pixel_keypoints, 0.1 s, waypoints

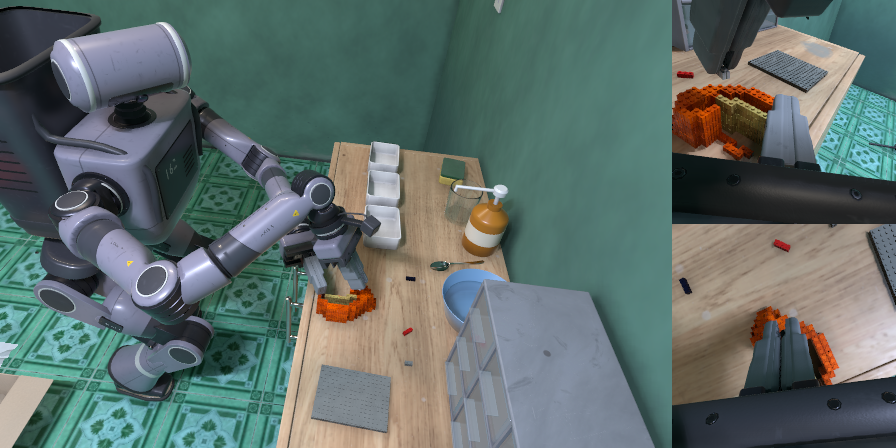R 42 108 844, 39 80 46, -36 59 -72, 6. L -31 121 867, 36 74 -57, -92 20 -33, 0. Camera 728, 8 -74 -67

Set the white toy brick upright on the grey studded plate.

R496504493524571495519588490 L463522500479593501488589502
